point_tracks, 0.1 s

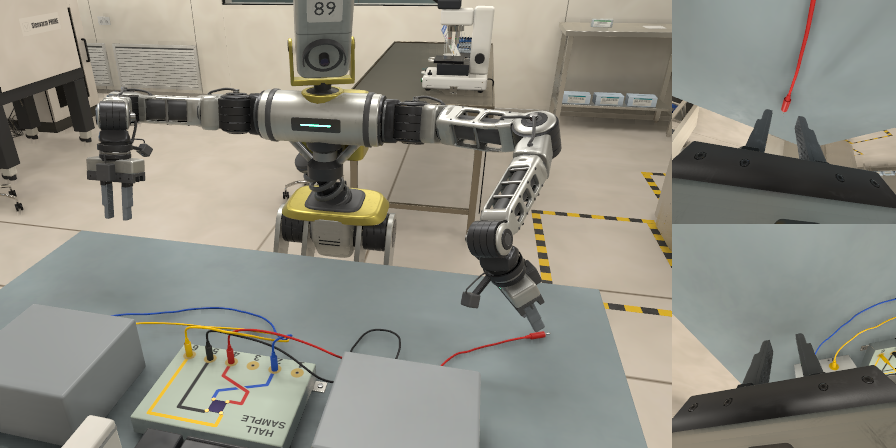R -475 -23 1189, -4 97 23, 97 9 -22, 33. L 363 173 1014, 51 71 48, -20 -45 87, 33. Base. Camera 684, -2 -89 -46
0: (114.5, 157.5, 1.162)
1: (106.5, 211.5, 1.195)
2: (128.1, 213.7, 1.183)
10: (507.3, 273.1, 0.956)
11: (523.1, 307.7, 1.037)
12: (537.7, 325.0, 0.991)
base: (0.000, 0.000, 0.000)

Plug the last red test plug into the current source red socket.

0: (114.4, 157.5, 1.162)
1: (106.4, 211.4, 1.195)
2: (128.0, 213.6, 1.183)
10: (508.3, 276.7, 0.960)
11: (523.9, 311.1, 1.041)
12: (538.5, 328.4, 0.995)
